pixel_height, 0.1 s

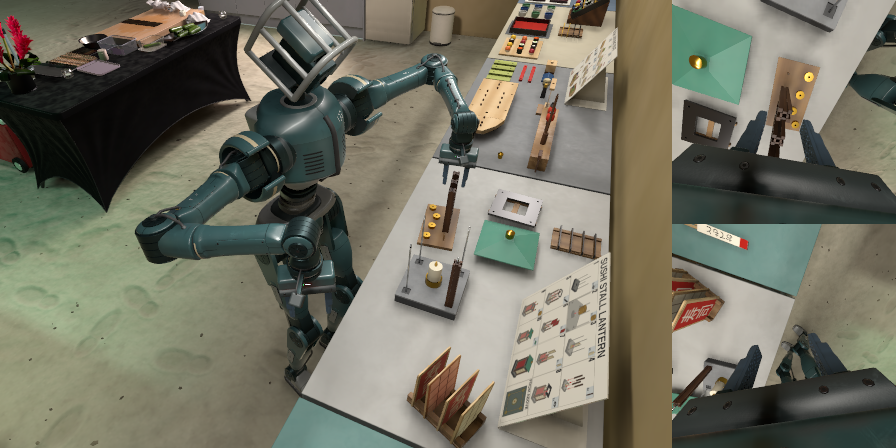R -83 762 593, 0 100 1, -99 0 -10, 66. L 348 858 1161, 0 100 0, -95 0 32, 48. Base. Camera 1086, -2 66 75, 100 4 0

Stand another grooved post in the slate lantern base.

R309308324 L453182220500500500500
